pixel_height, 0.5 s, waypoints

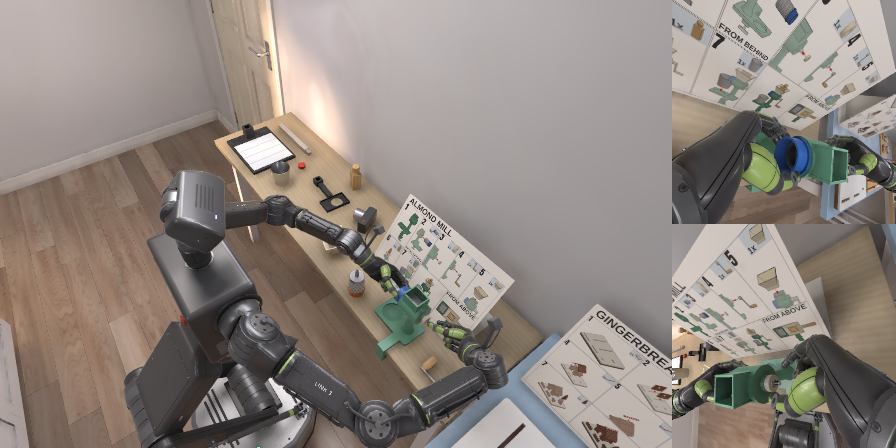R 279 1006 520, -73 31 62, 64 64 43, 25, tips 15 19 124, 15 75 126, 6 43 74, -10 41 65, -22 39 59. L 192 1020 627, 42 18 -89, -63 -65 -42, 45, tips 15 -15 124, 24 -76 125, 6 -74 126, -10 -43 56, -22 -42 51. Base. Camera 1166, 0 75 67, 100 0 0

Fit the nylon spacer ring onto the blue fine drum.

R444327168500500500501t499500500m500500500r500500500l501500500 L400293146500500500485t504467491i497518496m500514496r500501500l501500500 B500500500
